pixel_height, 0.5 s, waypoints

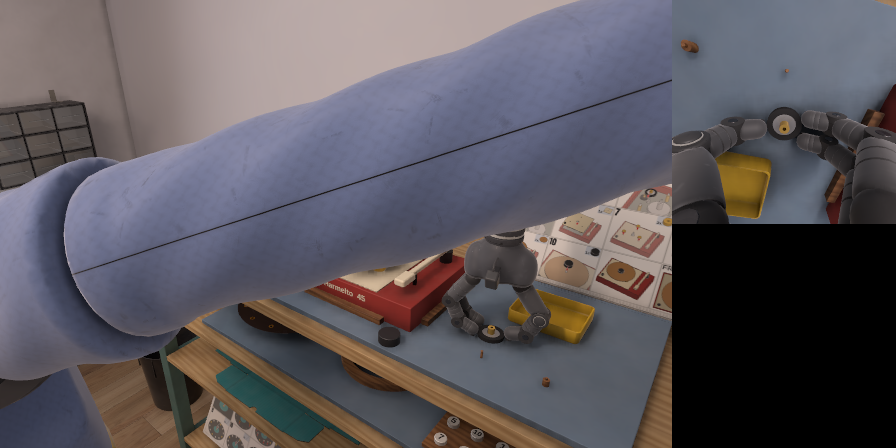R 252 488 662, -1 100 0, -86 -1 52, 38, tips 0 -32 159, 15 29 161, -15 27 160. Base. Camera 506, -1 39 92, 100 3 0

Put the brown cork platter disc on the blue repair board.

R491329024500500500506t500499500i500503500m500505500 B500501500
